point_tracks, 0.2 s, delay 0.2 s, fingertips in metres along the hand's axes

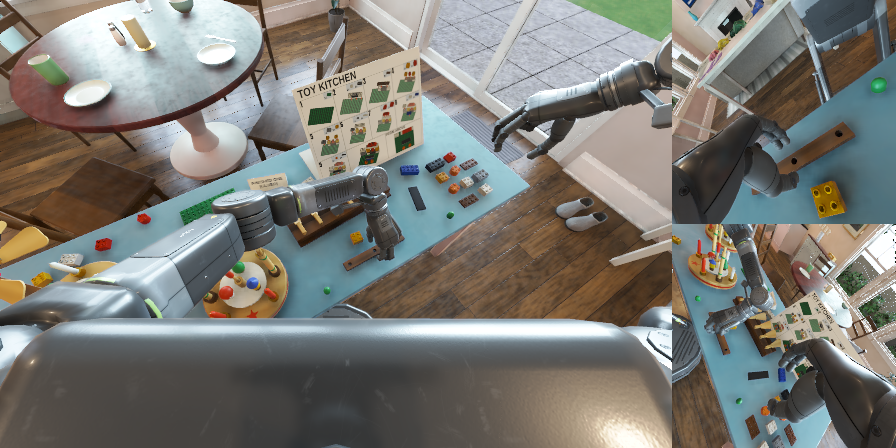R 378 -158 504, 0 46 89, -91 -37 20, 51, tips 15 14 124, 24 79 125, 6 80 125, -10 40 66, -21 39 60. L 119 70 715, 0 46 89, -49 -77 40, 43, tips 15 -18 124, 24 -76 125, 7 -76 126, -10 -40 66, -21 -39 60. Base. Head 0 62. Camera 704, 0 -47 -89
0: (563.3, 93.8, 0.397)
1: (533.3, 152.8, 0.497)
2: (497.7, 142.4, 0.511)
3 thumb: (0.015, 0.014, 0.124)
4 index: (0.024, 0.079, 0.125)
5 middle: (0.006, 0.080, 0.125)
6 ring: (-0.010, 0.040, 0.066)
7 little: (-0.021, 0.039, 0.060)
10: (382.0, 228.6, 0.609)
11: (369.3, 238.0, 0.728)
12: (381.1, 255.1, 0.702)
13 thumb: (0.015, -0.018, 0.124)
14 index: (0.024, -0.076, 0.125)
15 middle: (0.007, -0.076, 0.126)
16 ring: (-0.010, -0.040, 0.066)
17 little: (-0.021, -0.039, 0.060)
base: (0.000, 0.000, 0.000)
head: (0.002, 1.083)

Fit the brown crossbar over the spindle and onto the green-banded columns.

0: (563.2, 93.8, 0.398)
1: (533.3, 152.8, 0.497)
2: (497.5, 142.4, 0.511)
6 ring: (-0.010, 0.041, 0.065)
10: (381.6, 230.7, 0.618)
11: (369.1, 239.6, 0.737)
12: (380.8, 256.6, 0.712)
14 index: (0.024, -0.075, 0.126)
15 middle: (0.007, -0.076, 0.125)
16 ring: (-0.010, -0.041, 0.065)
